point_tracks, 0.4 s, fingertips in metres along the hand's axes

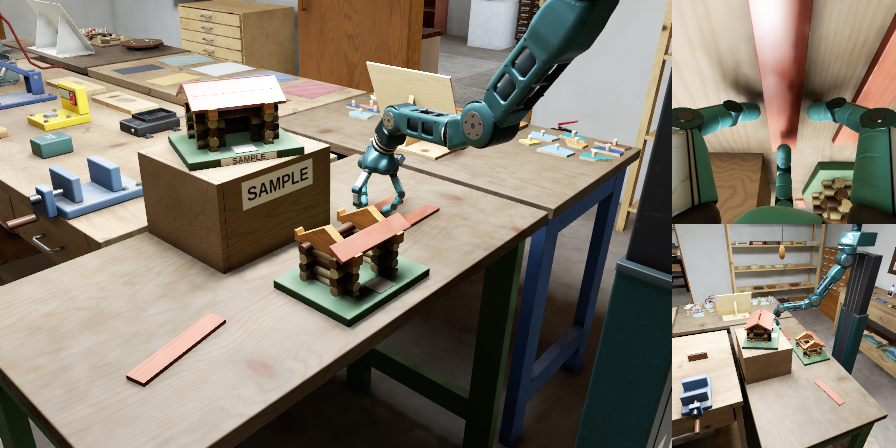R 84 -39 1514, -16 95 25, 34 30 -89, 58, tips 0 -37 143, 32 18 143, -32 19 143. Base. Camera 648, 1 -90 -44
0: (378.2, 159.4, 1.484)
1: (363.3, 203.1, 1.549)
2: (375.6, 211.7, 1.480)
3 thumb: (0.000, -0.037, 0.143)
4 index: (0.032, 0.018, 0.143)
5 middle: (-0.032, 0.019, 0.143)
base: (0.000, 0.000, 0.000)

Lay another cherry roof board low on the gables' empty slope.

0: (377.7, 164.7, 1.489)
1: (364.2, 208.9, 1.546)
2: (373.6, 215.7, 1.493)
3 thumb: (0.000, -0.026, 0.137)
4 index: (0.023, 0.013, 0.136)
5 middle: (-0.023, 0.014, 0.136)
